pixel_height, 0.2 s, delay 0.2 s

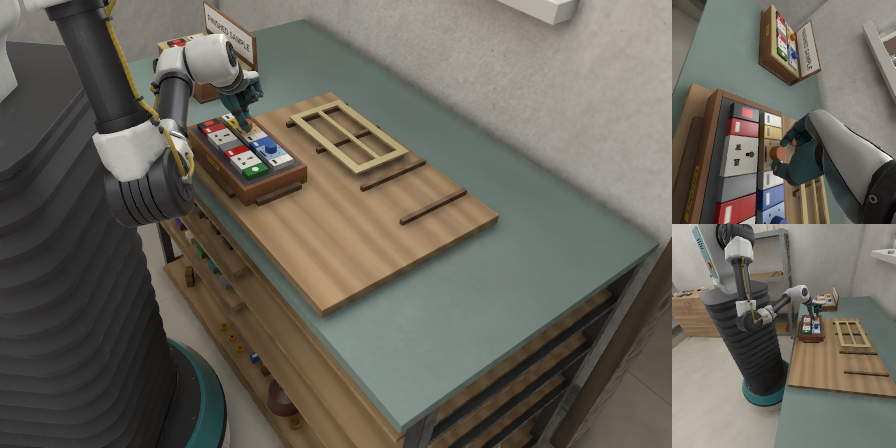R -161 645 1024, 29 96 4, -10 -1 99, 14, tips 15 27 124, 15 66 126, 7 45 63, -10 42 56, -22 42 51. Base. Camera 743, 3 67 74, 100 -4 0

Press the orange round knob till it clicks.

R245118099500500500503t500499500i500503500m500498508r500498506l500498505 B500500500
